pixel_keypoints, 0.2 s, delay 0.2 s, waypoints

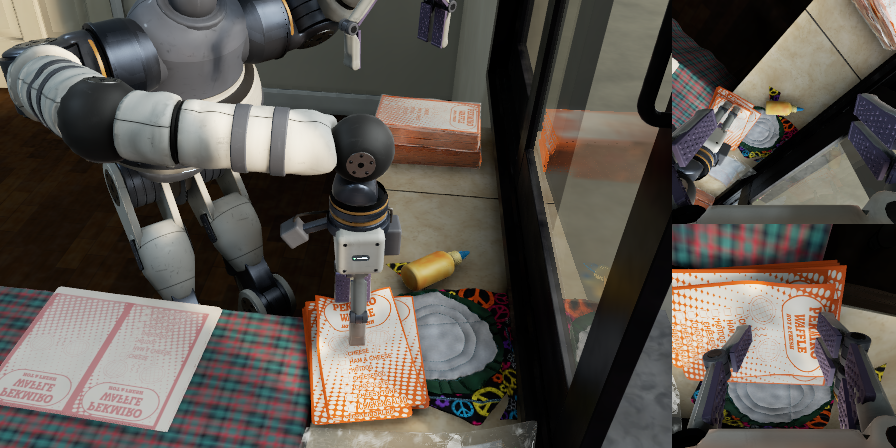R 23 107 804, -1 80 60, -5 -60 80, 63. L 72 -213 823, -1 80 61, 80 -36 48, 120. Camera 615, 1 -80 -61

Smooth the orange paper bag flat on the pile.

R520527512520679509515604512 L562118500
